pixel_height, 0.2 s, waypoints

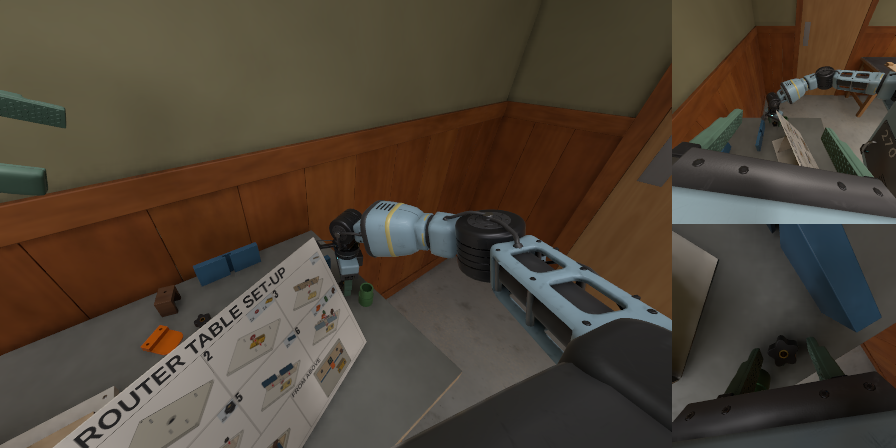R 27 570 507, -1 100 1, -16 -1 99, 62. L -263 67 220, 74 40 53, 49 21 -84, 110. Base. Camera 594, 0 57 82, 100 0 0

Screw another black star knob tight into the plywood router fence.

R344282021500500500500 L037141527 B500500500
